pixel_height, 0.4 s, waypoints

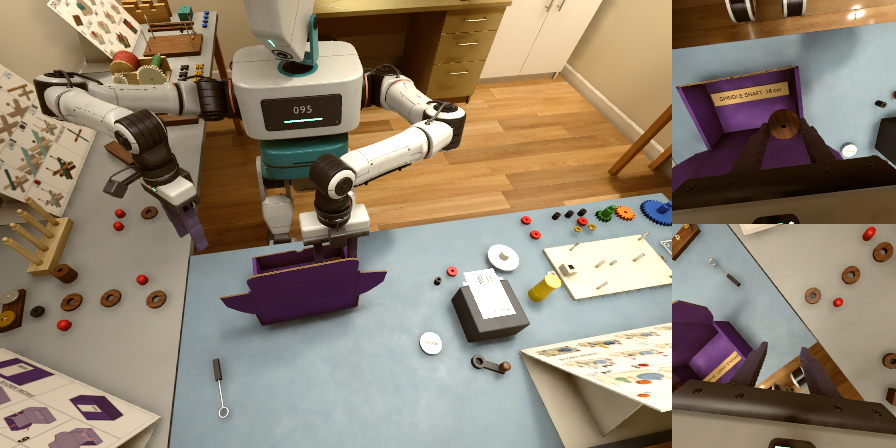R -318 610 407, 4 98 -17, -79 13 60, 60. L 6 650 354, 3 99 -13, 98 -1 20, 55. Base. Camera 771, 1 81 59, 100 -1 0

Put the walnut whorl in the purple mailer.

R191236161500500500500 L323280076499500501490 B500500500
